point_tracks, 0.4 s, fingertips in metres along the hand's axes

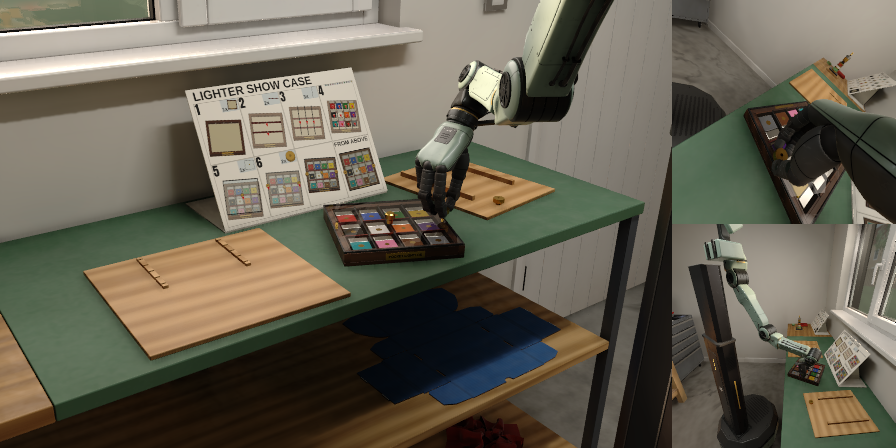R 217 -36 1519, -1 92 40, -70 28 -66, 16, tips 19 37 148, 31 73 150, 8 72 150, -13 52 67. Base. Camera 629, 1 -92 -40
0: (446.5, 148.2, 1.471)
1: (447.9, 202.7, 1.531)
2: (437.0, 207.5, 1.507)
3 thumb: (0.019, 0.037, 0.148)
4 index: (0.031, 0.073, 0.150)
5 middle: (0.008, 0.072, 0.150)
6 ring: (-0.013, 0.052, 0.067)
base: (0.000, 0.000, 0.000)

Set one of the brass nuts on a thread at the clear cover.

0: (446.4, 150.7, 1.474)
1: (445.6, 206.0, 1.529)
2: (439.2, 208.8, 1.515)
3 thumb: (0.020, 0.048, 0.145)
4 index: (0.030, 0.067, 0.148)
5 middle: (0.008, 0.067, 0.148)
